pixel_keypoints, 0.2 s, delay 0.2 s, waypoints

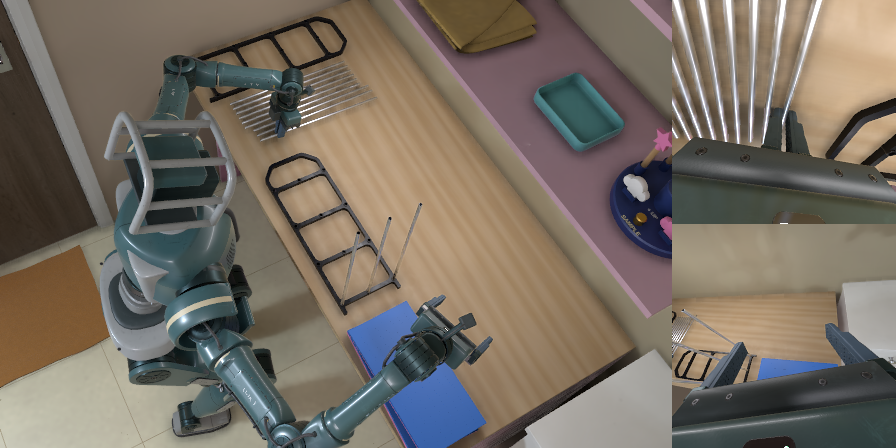R 249 191 1392, 53 -20 82, 71 64 -30, 110. L -167 -275 2112, -23 54 81, 47 79 -40, 7. Base. Camera 1728, 8 -49 -87

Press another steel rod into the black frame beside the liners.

R600674500 L460324468464375467463369467 B500500500
